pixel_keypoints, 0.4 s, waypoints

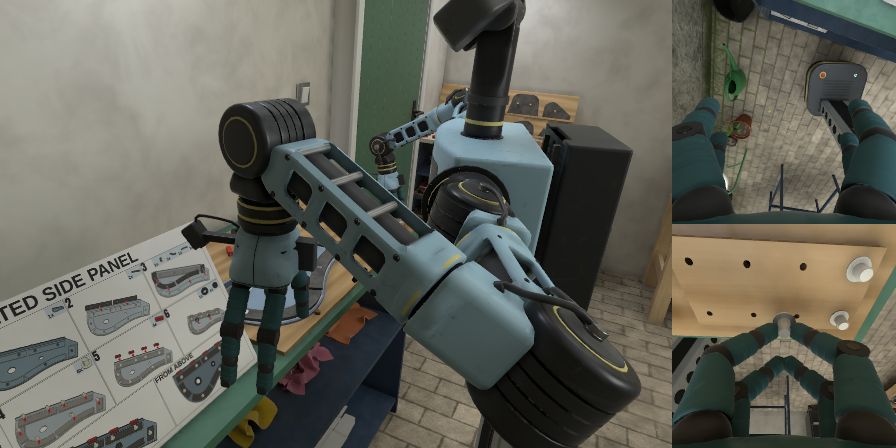R 184 -34 1525, 19 94 28, 42 -33 84, 7, tips 19 -11 130, 19 12 130, -19 5 131, -19 -6 131. L -73 124 527, -5 92 38, 22 -36 91, 112, tips 19 66 131, 19 -66 131, -19 -66 131, -19 66 131. Base. Camera 1444, 5 -92 -38

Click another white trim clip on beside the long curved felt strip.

R515428458521486467521483463t500511495i500482492m500481490r500519490 L431518501 B500500500
